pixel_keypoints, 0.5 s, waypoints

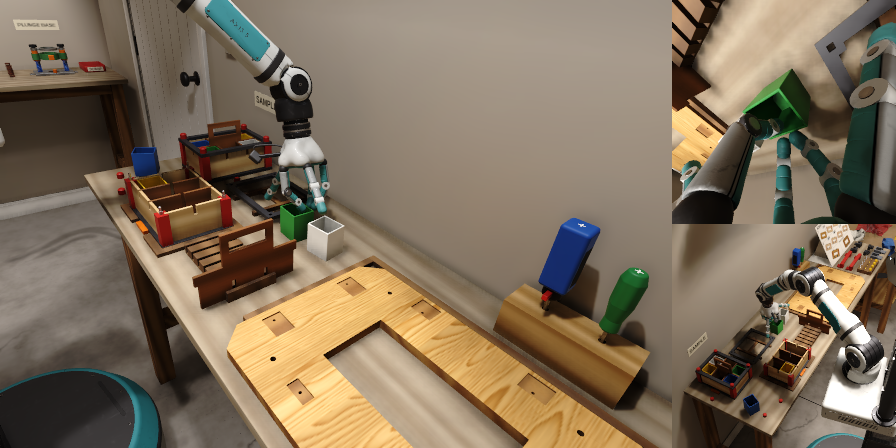R -64 -44 880, 11 95 29, 79 -27 55, 12, tips 0 -14 147, 113 -37 129, 9 11 147, -9 11 147, -113 -36 129. Base. Camera 484, 7 -86 -51

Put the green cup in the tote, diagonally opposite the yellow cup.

R463392503466474505476470500t500504500i499501501m497496500r503497500l501500500 B500500500
